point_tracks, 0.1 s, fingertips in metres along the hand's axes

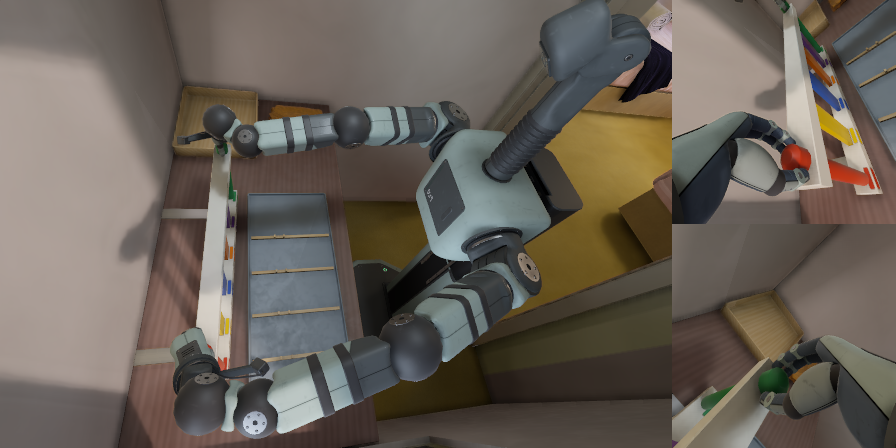R -312 -210 852, -19 50 84, -22 -86 46, 27, tips 12 19 105, 21 59 106, 4 59 106, -8 37 47. L -253 243 592, -20 50 84, 57 76 -32, 27, tips 13 -18 105, 20 -58 106, 6 -57 106, -8 -36 47. Base. Camera 1727, 19 -50 -84
0: (214.7, 110.6, 0.750)
1: (220.9, 152.4, 0.841)
2: (220.1, 139.6, 0.863)
3 thumb: (0.012, 0.019, 0.105)
4 index: (0.021, 0.059, 0.106)
5 middle: (0.004, 0.059, 0.106)
6 ring: (-0.008, 0.037, 0.047)
10: (189.5, 339.5, 0.491)
11: (207.4, 362.2, 0.585)
12: (196.6, 340.3, 0.600)
13 thumb: (0.013, -0.018, 0.105)
14 index: (0.020, -0.058, 0.106)
15 middle: (0.006, -0.057, 0.106)
16 ring: (-0.008, -0.036, 0.047)
base: (0.000, 0.000, 0.000)

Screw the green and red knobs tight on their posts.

0: (214.6, 110.7, 0.751)
1: (221.3, 152.8, 0.841)
2: (220.1, 139.9, 0.863)
4 index: (0.021, 0.058, 0.106)
10: (190.0, 340.0, 0.491)
11: (208.5, 363.1, 0.585)
12: (197.2, 341.2, 0.600)
13 thumb: (0.013, -0.017, 0.105)
14 index: (0.019, -0.058, 0.106)
15 middle: (0.006, -0.057, 0.105)
